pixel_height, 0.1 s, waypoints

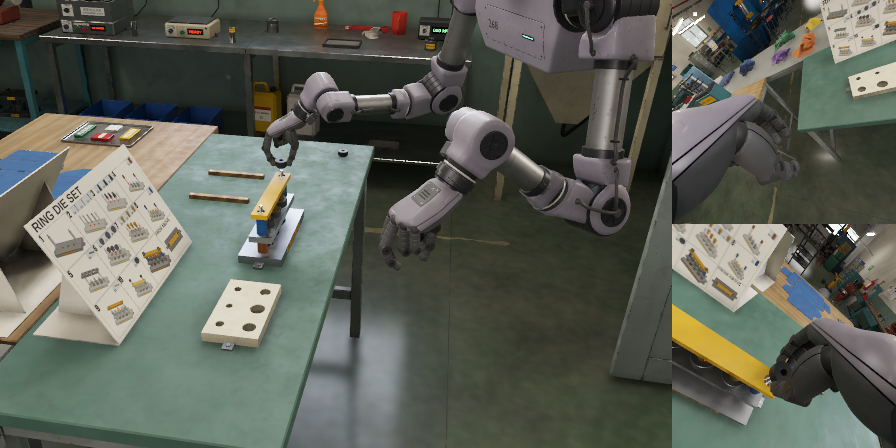R -134 691 1598, -1 100 1, -99 -1 17, 25, tips 15 27 124, 22 67 125, 5 67 125, -12 42 56, -28 39 51. L 128 555 904, 0 100 0, 94 0 35, 36, tips 15 -21 124, 23 -72 125, 5 -72 126, -11 -40 66, -27 -37 59. Base. Camera 869, 1 48 88, 100 -2 0

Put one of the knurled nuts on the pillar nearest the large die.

R280162170500500500486t505528490i499484495m500485494r500500500l500500500 L408255314500500500501t500500500i500501500m500500500r500500500l500500500 B500501501
